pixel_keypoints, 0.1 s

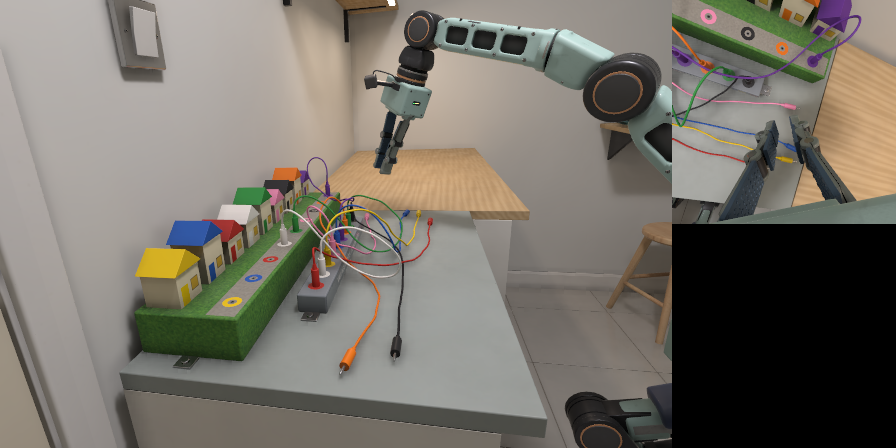R 110 -141 909, -23 84 49, -35 -54 76, 21. Base. Camera 303, -5 -95 -31

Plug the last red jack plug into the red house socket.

R570337459565421473554410470 B500500500
